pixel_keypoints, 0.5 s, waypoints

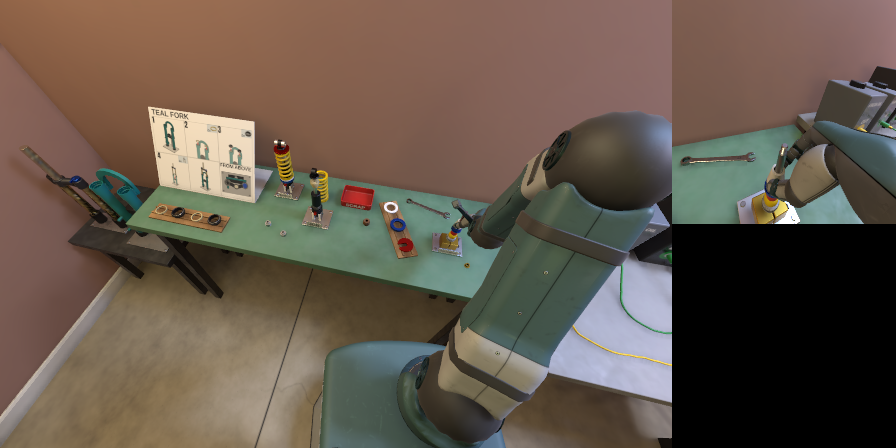R 388 -2 834, -24 18 96, 88 -38 29, 7, tips 15 32 124, 15 63 125, 7 44 63. Base. Camera 798, 0 -60 -80

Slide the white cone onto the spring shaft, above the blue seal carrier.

R653486500619501498627494502t500498500i500502500m500500500
